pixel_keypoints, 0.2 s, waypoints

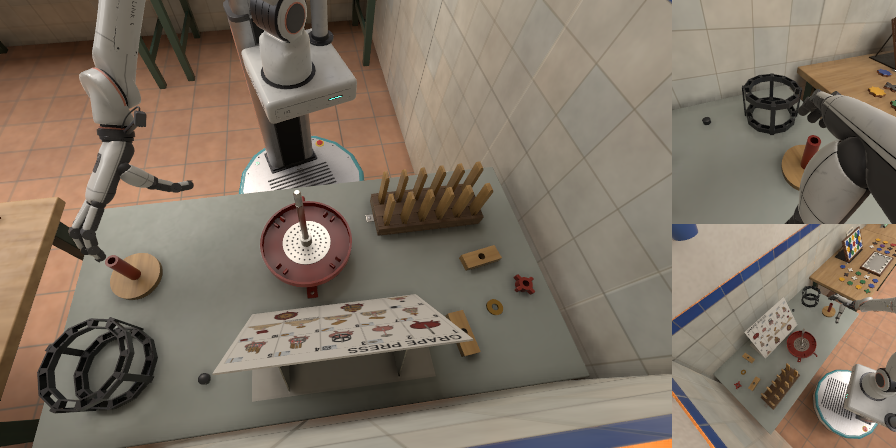R -424 1 729, 38 68 63, -62 69 -37, 136, tips 21 -52 149, 29 184 148, 6 185 148, -18 186 143, -45 180 115. Base. Camera 806, 0 -48 -88

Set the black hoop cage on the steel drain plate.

R275441500345466500289535500t500500501i500500500m500500500r500500500l500500500 B495482500
